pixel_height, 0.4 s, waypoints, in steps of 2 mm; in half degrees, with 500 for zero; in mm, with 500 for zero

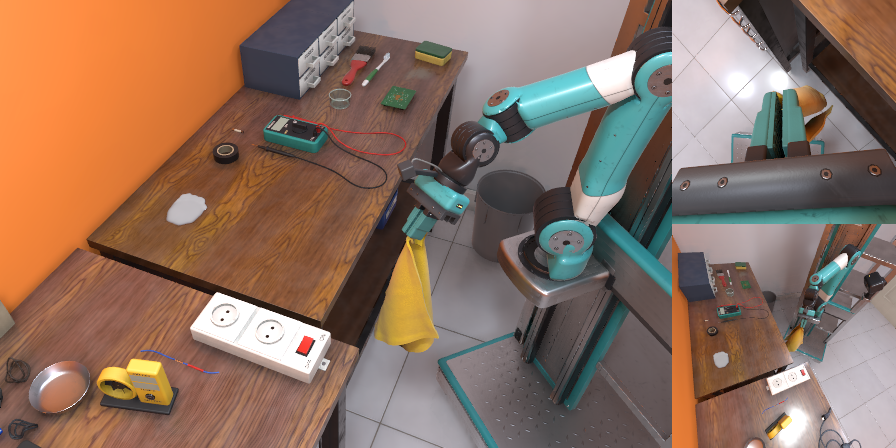R 139 763 765, -53 77 -37, -54 3 84, 4. Camera 1632, 0 70 72, 100 1 0

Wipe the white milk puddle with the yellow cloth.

R415224442500500500498
